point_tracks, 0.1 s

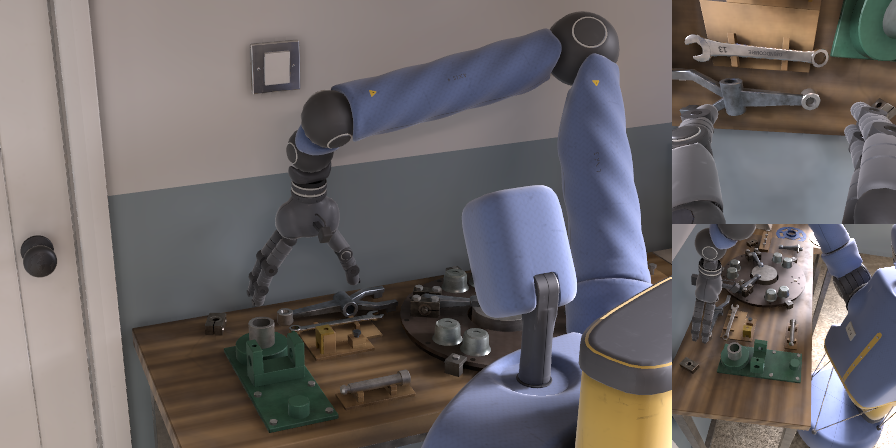R -55 104 1861, -5 86 51, -93 14 -33, 152, tips 0 -92 177, 15 90 178, -15 90 178. Camera 877, -1 -92 -38
0: (306.4, 223.3, 1.800)
1: (349.4, 274.3, 1.889)
2: (257.1, 289.5, 1.832)
3: (0.000, -0.092, 0.177)
4: (0.015, 0.090, 0.178)
5: (-0.015, 0.090, 0.178)

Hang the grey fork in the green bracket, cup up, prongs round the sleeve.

0: (311.6, 224.6, 1.805)
1: (354.2, 275.8, 1.893)
2: (262.6, 291.3, 1.835)
